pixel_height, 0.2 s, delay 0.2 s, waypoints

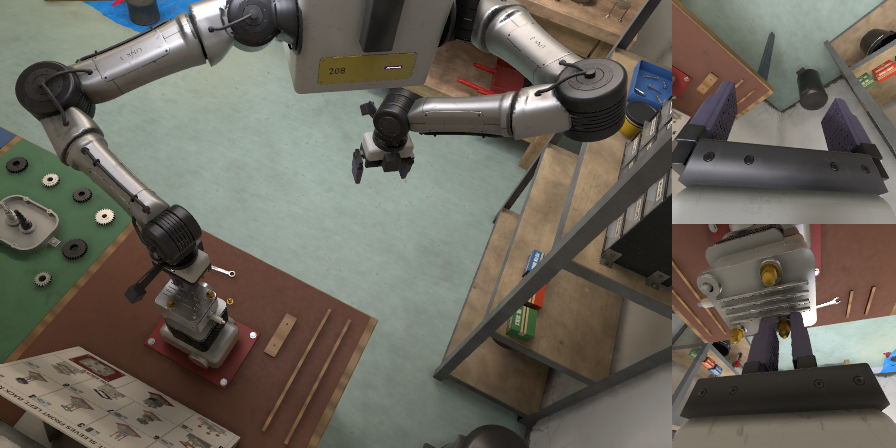R -189 917 439, 0 100 0, -88 0 47, 17. L 194 845 685, 0 100 0, 98 0 22, 94. Base. Camera 1164, 10 84 54, 99 -12 0

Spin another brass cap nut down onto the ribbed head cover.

R185277247500439500492 L379170319 B500500500
